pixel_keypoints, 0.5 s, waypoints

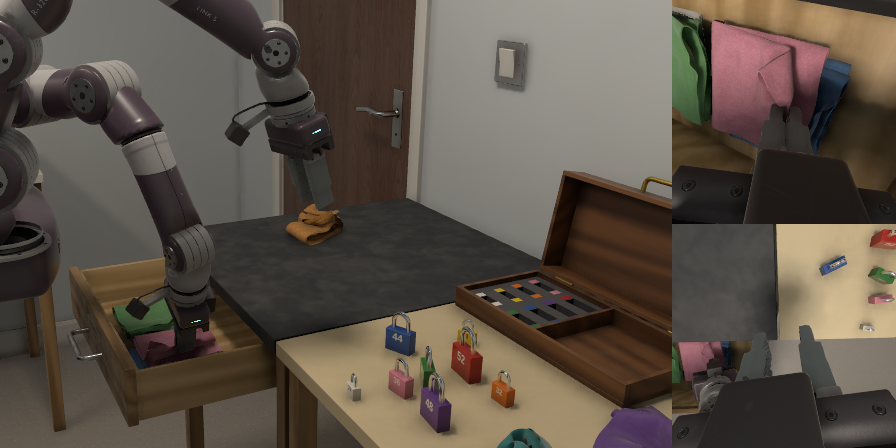R -31 -42 1132, 23 88 42, 61 21 -77, 30. L -261 203 1326, -16 74 65, 43 65 -63, 5. Base. Camera 1363, 2 -95 -31

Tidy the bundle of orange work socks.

R458343500 L348597507354695484346672499
